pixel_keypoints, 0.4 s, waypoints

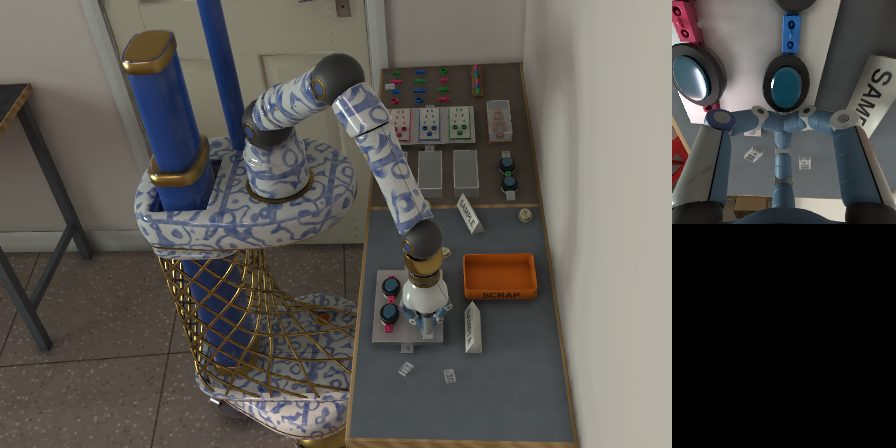R 185 212 1612, 11 74 67, 86 27 -44, 0, tips 0 -7 131, 5 3 131, -7 3 132. Base. Camera 2035, -11 -74 -67

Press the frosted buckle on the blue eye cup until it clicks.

R587590498583648499595653497t500496501i504502501m498502500 B500500500
